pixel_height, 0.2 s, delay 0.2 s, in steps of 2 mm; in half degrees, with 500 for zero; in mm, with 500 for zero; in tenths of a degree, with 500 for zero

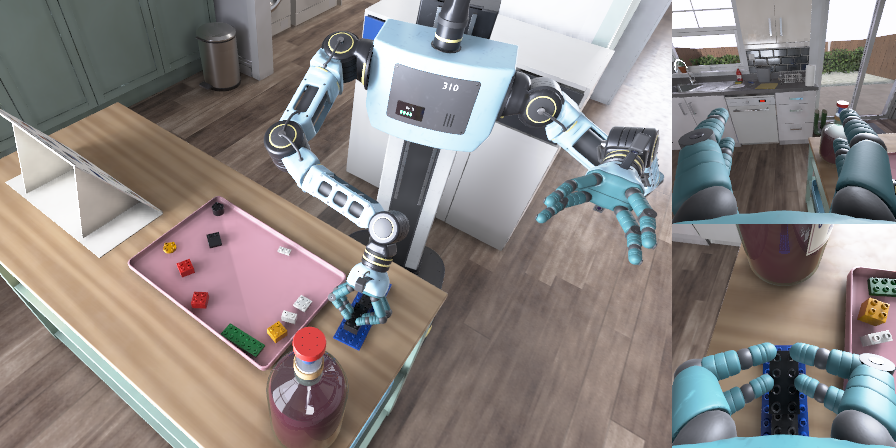R 89 821 463, -27 80 -54, -90 0 45, 11, tips 19 -14 107, 19 13 107, -19 18 109, -19 -18 109. L 400 446 419, -59 7 -80, -80 6 60, 112, tips 19 66 131, 19 -66 131, -19 -66 131, -19 66 131. Base. Camera 1660, 5 74 67, 100 -6 0

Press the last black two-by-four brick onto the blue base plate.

R351326411502500498500t500500500i500500500m500495498r500505498 L592226607500500500500 B500500500
